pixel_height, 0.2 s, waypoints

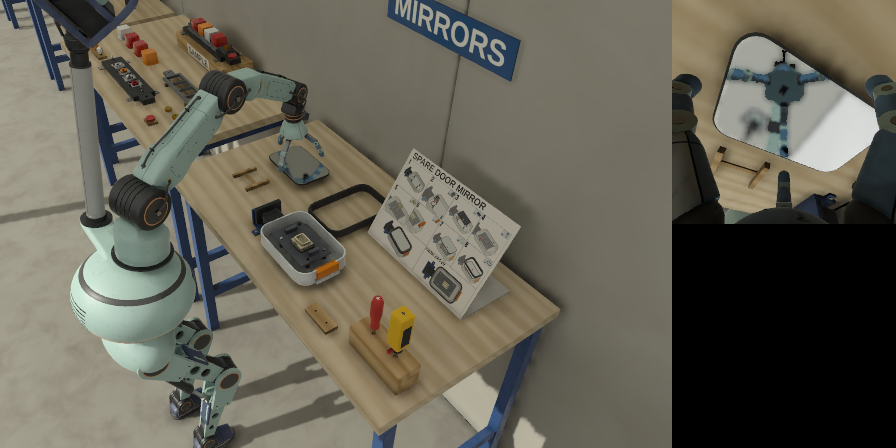R -118 1198 1753, 0 100 0, 58 0 -82, 142, tips 0 -96 138, 82 48 138, -83 48 138. Base. Camera 1241, 2 65 76, 100 -2 0

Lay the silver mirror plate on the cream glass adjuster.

R294156041500500500500t500501500i500500500m500500500
